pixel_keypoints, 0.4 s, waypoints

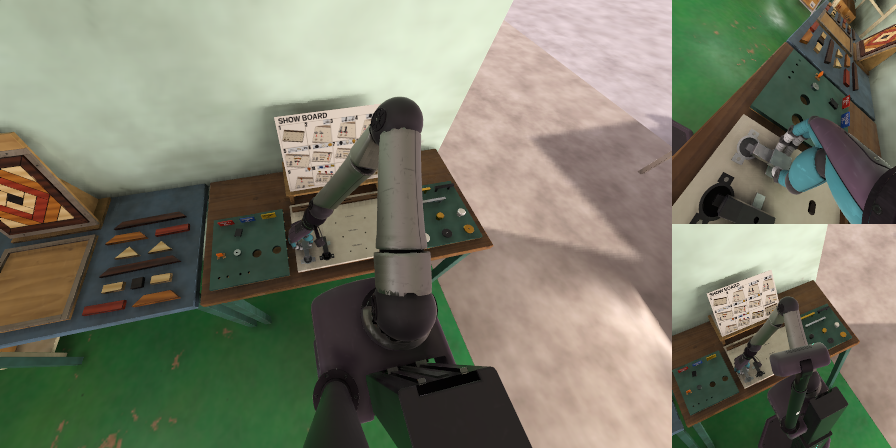R -122 82 908, 15 47 87, -97 23 5, 21, tips 14 28 124, 24 65 125, 6 65 125, -10 43 56, -22 42 51. Base. Head -12 60. Camera 1753, 0 -50 -87

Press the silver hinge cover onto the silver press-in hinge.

R465509505472529507465530502t501512497i499494498m500495498r500500500l501499500 B500500500
